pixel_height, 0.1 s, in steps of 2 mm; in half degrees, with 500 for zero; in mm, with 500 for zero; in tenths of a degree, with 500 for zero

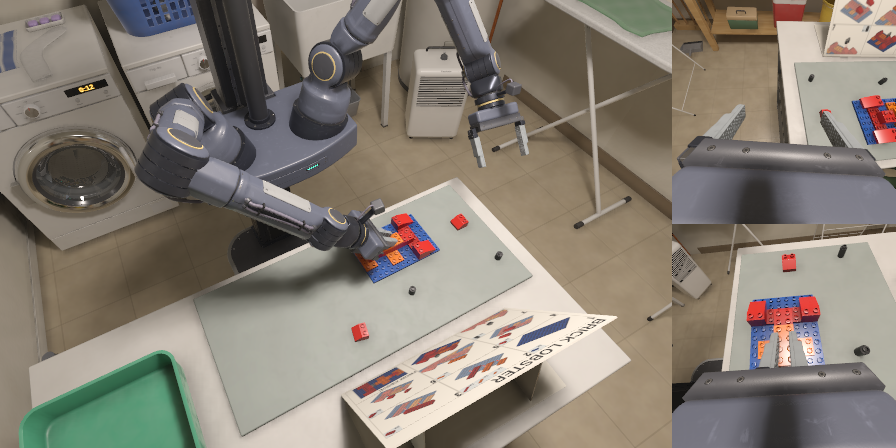R 107 834 559, 64 68 34, 47 0 -88, 14. L 394 745 738, 25 64 -72, -94 0 -33, 110. Base. Camera 1748, -2 81 59, 100 2 0

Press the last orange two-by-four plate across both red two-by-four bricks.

R388237457500500500500 L502156501 B500500500
